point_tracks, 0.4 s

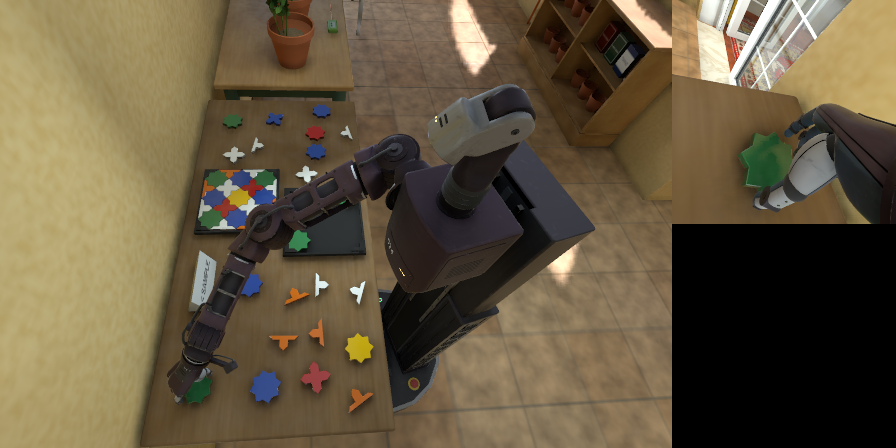R -341 392 855, -6 53 85, -68 60 -42, 48, tips 13 -2 105, 13 81 105, 5 36 62, -9 34 55, -18 33 50. Base. Camera 979, 6 -53 -85
0: (177.9, 377.6, 0.753)
1: (205.4, 374.4, 0.869)
2: (181.5, 396.9, 0.840)
3: (0.013, -0.002, 0.105)
4: (0.013, 0.081, 0.105)
5: (0.005, 0.036, 0.062)
6: (-0.009, 0.034, 0.055)
7: (-0.018, 0.033, 0.050)
base: (0.000, 0.000, 0.000)

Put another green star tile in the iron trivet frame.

0: (179.6, 378.7, 0.761)
1: (202.4, 379.3, 0.872)
2: (187.3, 393.6, 0.854)
3: (0.013, 0.015, 0.104)
4: (0.013, 0.061, 0.104)
5: (0.005, 0.036, 0.061)
7: (-0.018, 0.033, 0.049)
